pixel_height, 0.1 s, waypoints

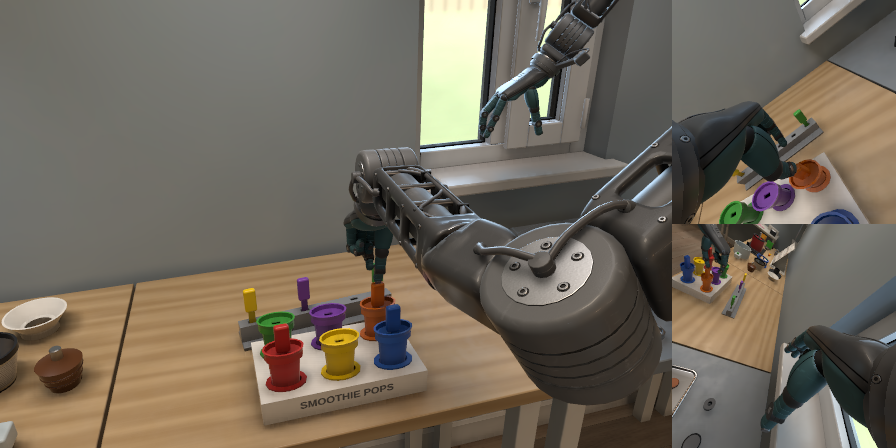R 386 275 1121, 0 100 0, -100 0 0, 96, tips 15 -12 123, 21 106 124, 4 106 125, -13 107 122. L 49 408 745, 0 100 -2, 24 -2 -97, 16, tips 15 -25 125, 15 -69 125, 7 -43 74, -10 -40 66. Base. Camera 568, -1 40 92, 100 4 0

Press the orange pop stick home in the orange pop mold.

R512130293500501500500 L367257178502500501504t499504501i500500500m500500500r500500499 B500500500
